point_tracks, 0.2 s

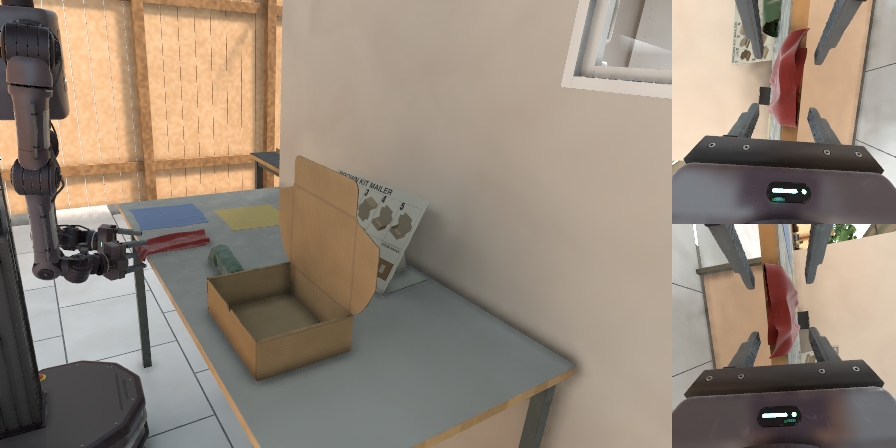R -628 98 1548, 56 -15 81, 16 -95 -28, 70. L -672 70 1616, 97 10 20, -16 95 28, 70. Base. Camera 1461, 6 -94 -34
0: (106.1, 261.2, 1.450)
1: (140.7, 266.1, 1.561)
2: (142.0, 240.3, 1.535)
10: (98.3, 240.3, 1.592)
11: (135.8, 256.1, 1.628)
12: (137.0, 231.2, 1.603)
base: (0.000, 0.000, 0.000)

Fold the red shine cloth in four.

0: (106.2, 260.1, 1.449)
1: (140.9, 264.6, 1.559)
2: (142.1, 239.9, 1.535)
10: (98.4, 239.3, 1.591)
11: (136.0, 254.6, 1.627)
12: (137.1, 230.8, 1.603)
